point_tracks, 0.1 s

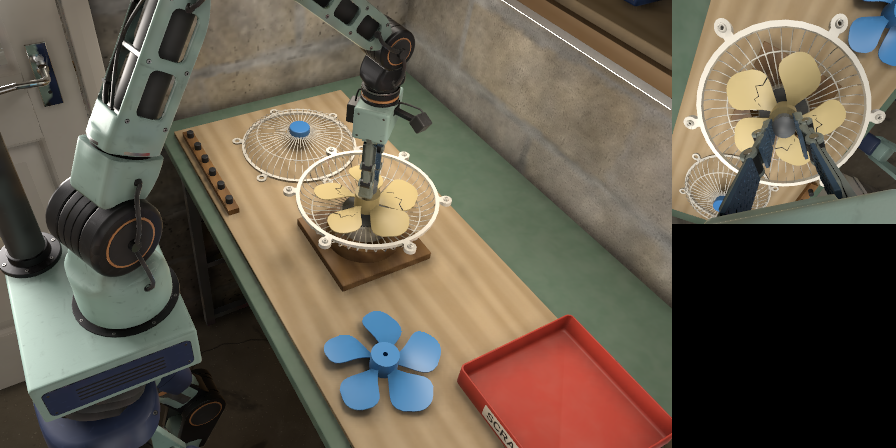R 62 -80 1136, -5 71 70, -32 65 -69, 30. Base. Camera 913, 5 -71 -70
0: (375.0, 126.8, 1.052)
1: (372.4, 171.8, 1.153)
2: (364.7, 188.2, 1.119)
base: (0.000, 0.000, 0.000)

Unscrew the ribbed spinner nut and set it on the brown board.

0: (374.6, 126.6, 1.050)
1: (367.0, 176.0, 1.142)
2: (369.2, 183.1, 1.128)
